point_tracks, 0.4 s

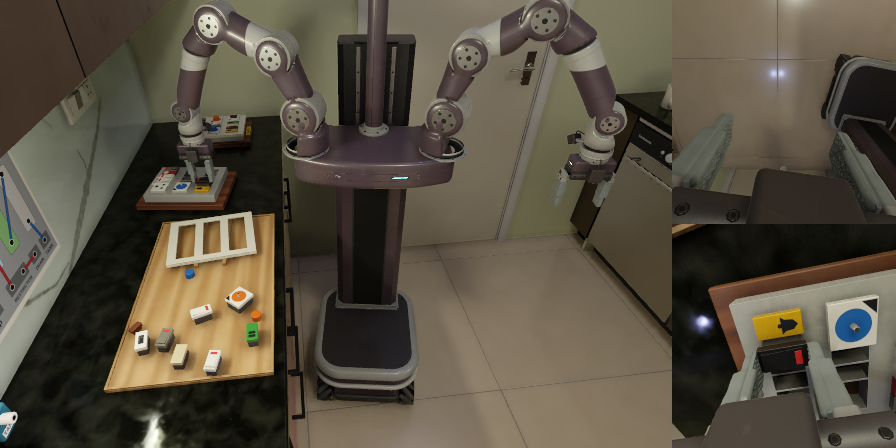R -420 -148 1344, 2 79 61, -100 1 3, 44. L 623 -63 1103, 2 79 61, -100 -3 6, 94. Base. Camera 770, -2 -79 -61
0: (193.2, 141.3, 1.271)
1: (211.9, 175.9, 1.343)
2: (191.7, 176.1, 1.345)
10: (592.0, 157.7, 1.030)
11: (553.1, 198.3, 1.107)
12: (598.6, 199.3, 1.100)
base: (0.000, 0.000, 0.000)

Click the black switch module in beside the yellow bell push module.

0: (193.6, 143.0, 1.274)
1: (210.7, 177.4, 1.347)
2: (193.7, 177.6, 1.348)
10: (592.1, 157.8, 1.030)
11: (553.2, 198.4, 1.107)
12: (598.7, 199.4, 1.100)
